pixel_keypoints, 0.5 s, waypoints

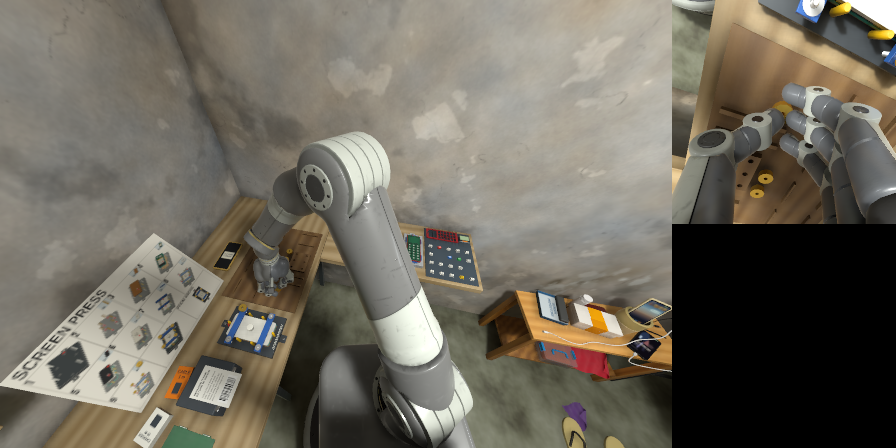R -218 224 828, -6 67 74, -99 6 -13, 1, tips 0 -12 176, 30 7 178, 0 12 180, -30 7 178. Base. Camera 831, 0 -67 -74

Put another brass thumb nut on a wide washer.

R425578396433604406431608402t500504498i500500500m500494498r500500500 B500500500
